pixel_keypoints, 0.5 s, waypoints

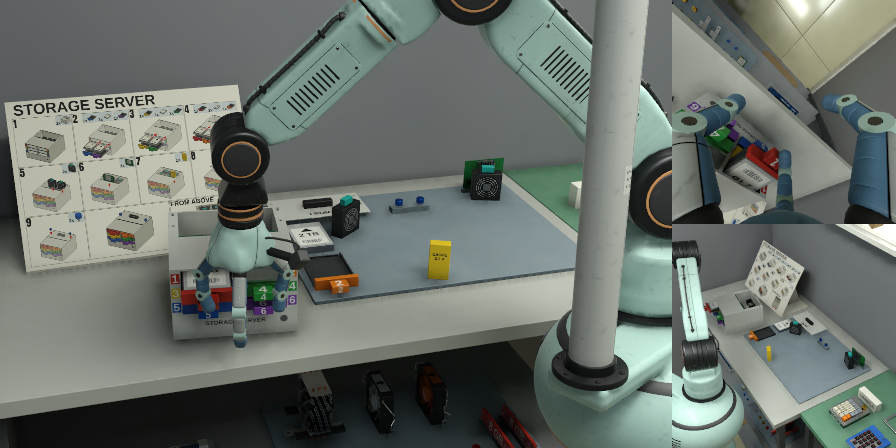R -130 126 1259, -3 88 47, -85 23 -48, 95, tips 0 -56 147, 48 28 146, -46 28 147. Base. Camera 763, 2 -90 -43

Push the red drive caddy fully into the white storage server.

R402499529440592528366625528t500500500i501500500m496499500 B500500500
